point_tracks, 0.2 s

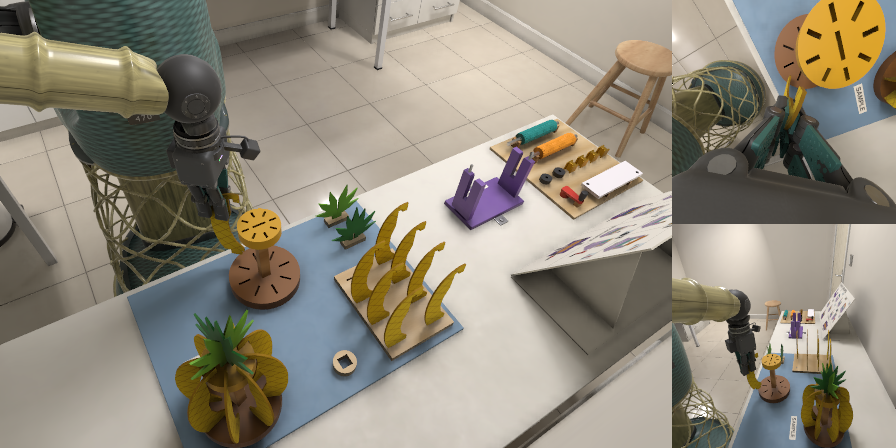R -206 -28 792, -5 65 76, -18 74 -65, 2. Camera 760, 5 -64 -76
0: (201.2, 152.4, 0.701)
1: (215.4, 201.7, 0.799)
2: (210.9, 211.2, 0.785)

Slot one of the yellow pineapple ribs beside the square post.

0: (191.8, 160.9, 0.694)
1: (207.5, 210.1, 0.791)
2: (202.6, 218.7, 0.779)
